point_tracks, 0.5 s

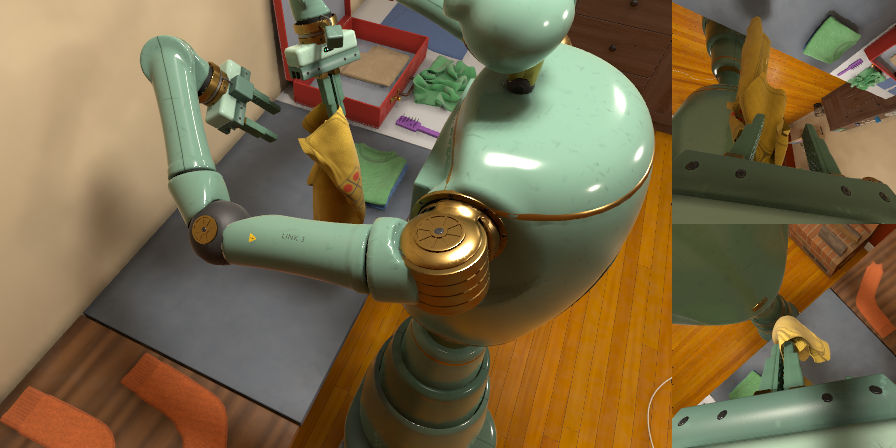R 0 -192 878, 23 84 49, -82 43 -37, 3. L -119 -186 941, 67 31 67, 5 -92 38, 50. Base. Camera 1862, 1 -63 -78
0: (318.1, 38.5, 0.820)
1: (340.7, 107.8, 0.882)
2: (329.5, 112.5, 0.874)
10: (215.9, 89.0, 0.860)
11: (271.8, 105.2, 0.955)
12: (268.1, 137.6, 0.928)
base: (0.000, 0.000, 0.000)

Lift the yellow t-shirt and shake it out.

0: (318.6, 37.6, 0.820)
1: (341.4, 106.7, 0.883)
2: (329.7, 111.8, 0.874)
10: (215.9, 88.8, 0.861)
11: (271.8, 105.1, 0.955)
12: (268.1, 137.5, 0.928)
